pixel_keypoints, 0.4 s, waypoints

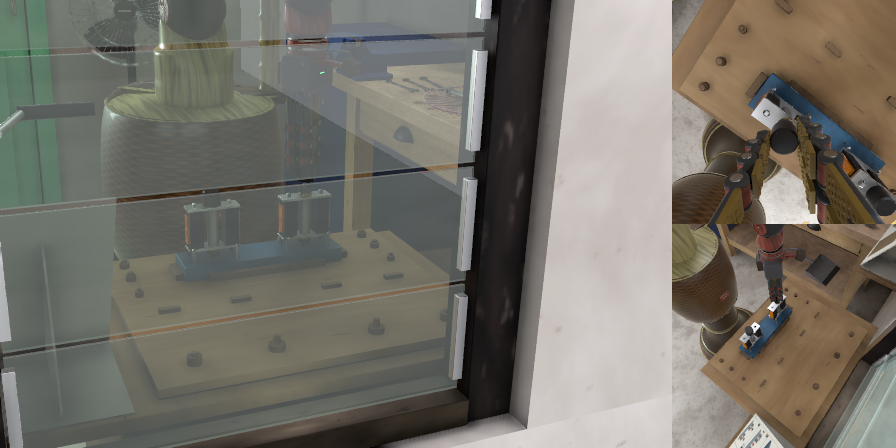R -49 -103 1480, -2 94 34, -44 30 -85, 27. Base. Camera 596, 2 -94 -34

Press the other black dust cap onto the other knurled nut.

R469310502472414495466419510 B500500500
